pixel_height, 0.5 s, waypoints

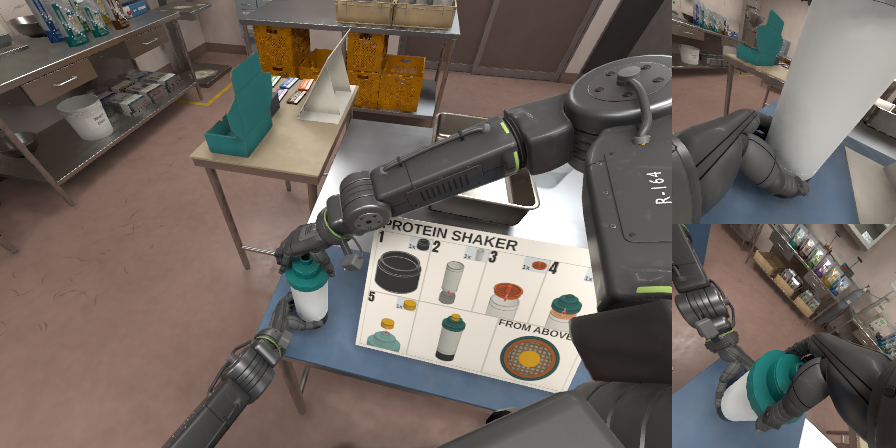R -56 469 317, 0 100 0, -99 0 14, 81, tips 11 -9 103, 18 86 105, 3 84 106, -11 80 102, -23 81 89. L -57 628 319, 76 50 41, 47 0 -88, 65, tips 13 -1 104, 18 -78 106, 4 -79 105, -10 -77 102, -23 -76 91. Base. Camera 663, 0 73 68, 100 0 0

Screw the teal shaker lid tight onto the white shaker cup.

R305269189500611500487t502536502i499479503m500491500r501495501 L310308032500500501485t497464495i499518500m500511500r501506500l500500500 B500500500
